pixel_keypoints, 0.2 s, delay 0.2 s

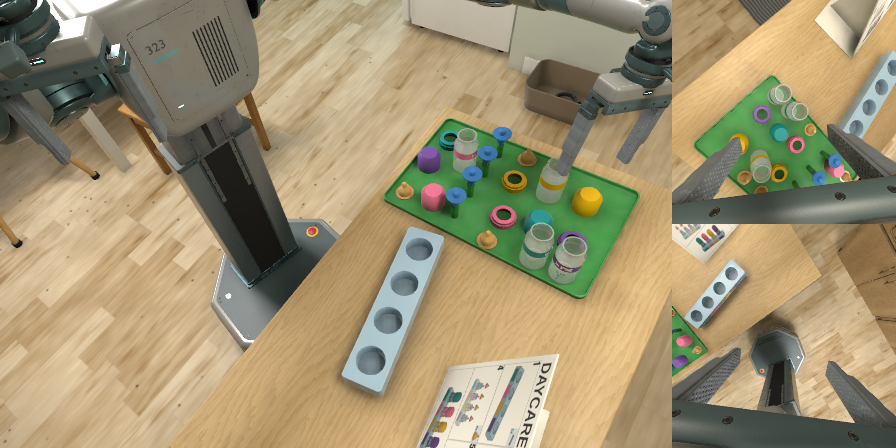R -309 -113 682, 15 55 82, -98 22 3, 128. L 464 -113 889, -7 70 71, -94 19 -27, 128. Base. Camera 998, -14 -55 -82

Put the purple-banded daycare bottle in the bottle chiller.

R223271500 L790354419722452449799417429 B500500500
